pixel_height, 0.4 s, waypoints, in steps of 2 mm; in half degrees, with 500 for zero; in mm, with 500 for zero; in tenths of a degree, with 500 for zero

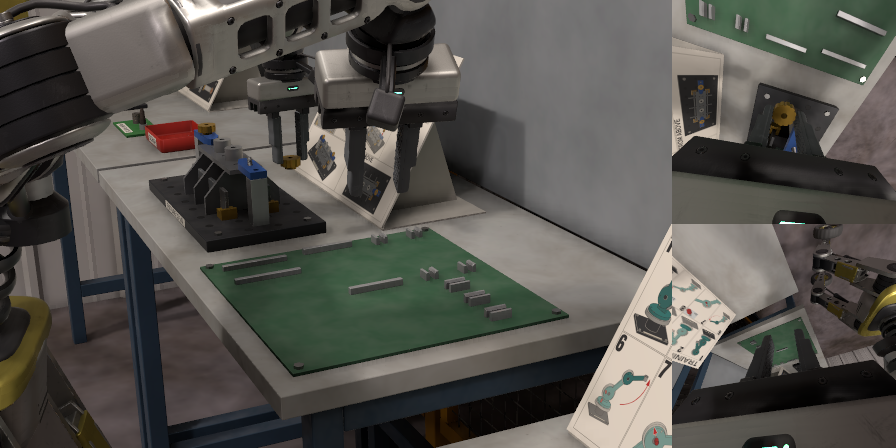R 27 267 925, -7 92 40, -99 -1 -16, 30. L -88 434 1656, 0 100 0, -89 0 -45, 30. Base. Camera 1395, -1 32 95, 100 4 0

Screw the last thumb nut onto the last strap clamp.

R377175565502501500500 L261135492500443500470 B500500500
